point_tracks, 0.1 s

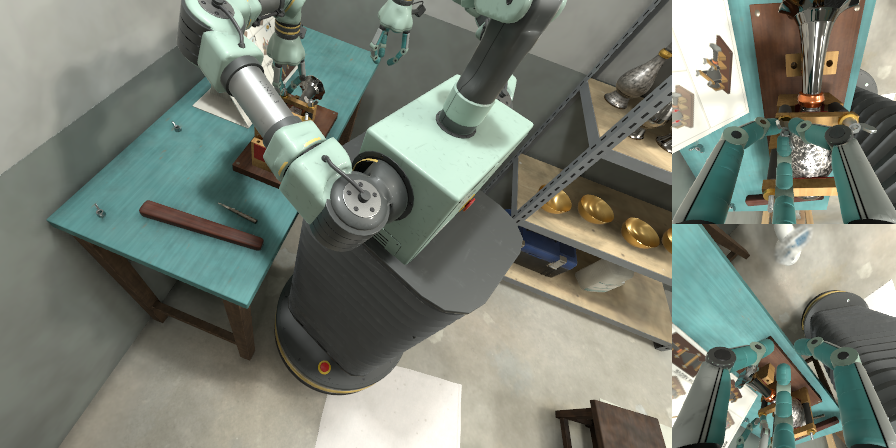R 137 -482 937, -18 53 83, 10 85 -52, 28, tips 0 -22 147, 19 11 147, -19 11 147. L -144 -375 895, -18 53 83, 97 -2 23, 10, tips 0 15 147, 10 -5 146, -11 -6 146. Base. Camera 1522, 18 -53 -83
0: (396.4, 11.7, 0.837)
1: (380.9, 51.4, 0.949)
2: (383.7, 60.9, 0.924)
3: (0.000, -0.022, 0.147)
4: (0.019, 0.011, 0.147)
5: (-0.019, 0.011, 0.147)
10: (285.5, 44.3, 0.796)
11: (288.4, 87.6, 0.898)
12: (277.4, 86.8, 0.892)
13: (0.000, 0.015, 0.147)
14: (0.010, -0.005, 0.146)
15: (-0.011, -0.006, 0.146)
base: (0.000, 0.000, 0.000)

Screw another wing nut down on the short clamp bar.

3: (0.000, -0.021, 0.146)
4: (0.018, 0.010, 0.146)
10: (286.3, 45.2, 0.797)
11: (286.9, 89.6, 0.895)
12: (280.7, 86.4, 0.897)
13: (0.000, -0.001, 0.139)
14: (0.002, 0.004, 0.140)
15: (0.003, 0.010, 0.134)
